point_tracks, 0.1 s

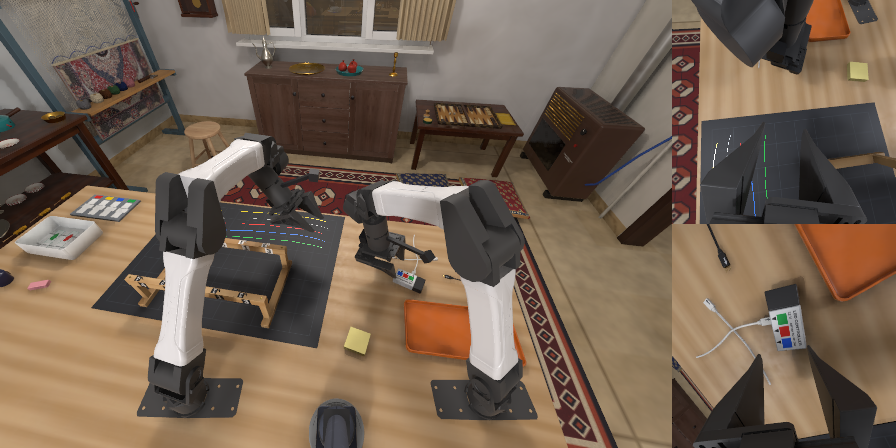R 170 117 740, 24 65 72, -47 72 -50, 58. L -54 -5 708, 56 71 42, -44 69 -58, 48. Camera 1508, 0 -71 -71
0: (393.3, 238.8, 0.653)
1: (401.9, 254.3, 0.759)
2: (391.8, 277.2, 0.720)
10: (285.4, 185.8, 0.657)
11: (308.1, 230.1, 0.688)
12: (320.5, 212.4, 0.727)

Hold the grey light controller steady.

0: (393.2, 243.3, 0.661)
1: (401.9, 259.5, 0.765)
2: (392.0, 282.0, 0.724)
10: (285.4, 185.9, 0.657)
11: (308.1, 230.2, 0.688)
12: (320.5, 212.4, 0.727)
